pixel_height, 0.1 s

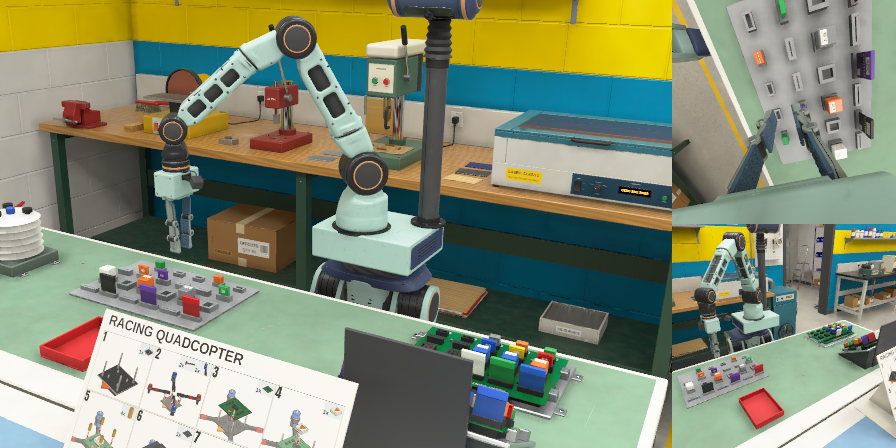R -369 630 1723, 1 100 0, -48 1 -88, 28. Base. Camera 744, 1 32 95, 100 -2 0

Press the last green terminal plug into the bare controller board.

R167237109500500501500 B500500500
